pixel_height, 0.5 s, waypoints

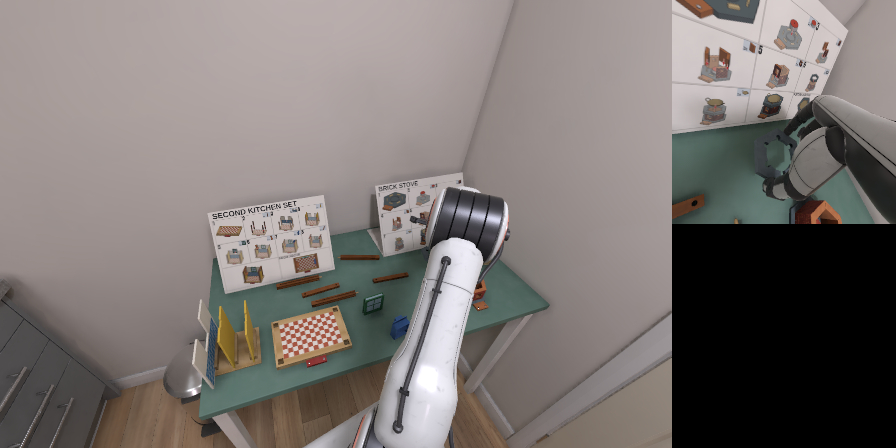R 393 719 763, 1 100 1, 48 -1 88, 61, tips 22 11 177, 22 123 178, 9 64 89, -14 60 80, -31 59 72. Base. Camera 797, 0 61 79, 100 0 0

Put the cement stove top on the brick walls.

R463260116499521500485t500515500i501484500m500500500r500500500l501500500 B500500500
